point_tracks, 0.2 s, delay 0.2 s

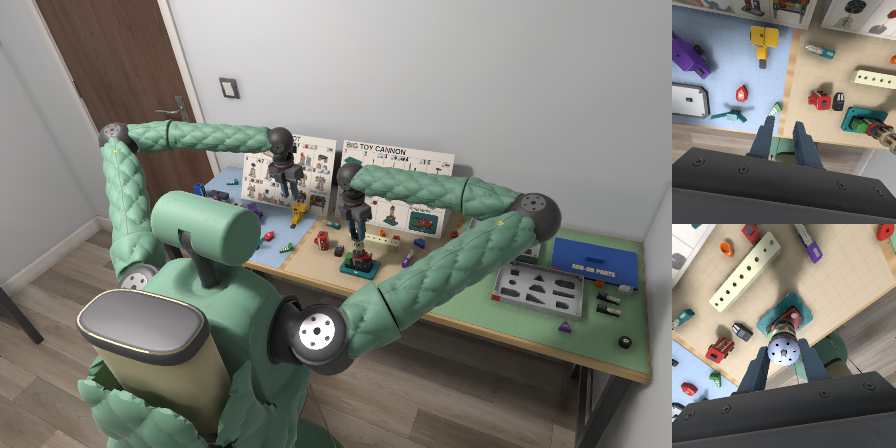R 67 26 1401, 10 77 62, 59 46 -66, 41. L -156 -99 1514, 10 78 62, 86 25 -45, 27. Camera 1058, -10 -78 -62
0: (353.2, 200.8, 1.326)
1: (350.1, 226.7, 1.421)
2: (361.9, 235.7, 1.380)
10: (283.7, 164.3, 1.439)
11: (295.3, 195.7, 1.503)
12: (284.2, 192.8, 1.524)

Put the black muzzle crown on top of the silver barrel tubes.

0: (353.2, 200.9, 1.326)
1: (349.1, 226.0, 1.425)
2: (363.1, 236.6, 1.377)
10: (283.6, 164.2, 1.439)
11: (295.3, 195.7, 1.503)
12: (284.2, 192.7, 1.524)
